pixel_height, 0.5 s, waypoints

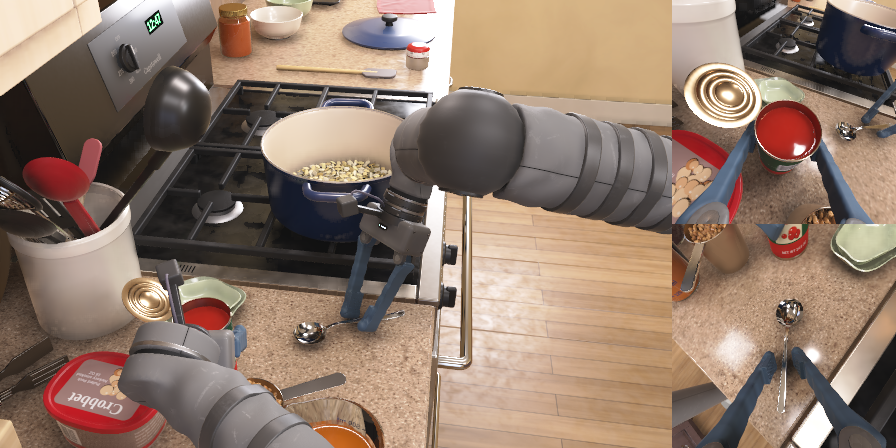R 34 688 762, -35 87 -36, -59 9 80, 25. L -174 641 661, -5 62 79, 100 0 7, 73. Camera 708, 0 57 82, 100 0 0

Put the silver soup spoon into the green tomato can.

R360317015500500499475 L204339067500500500497
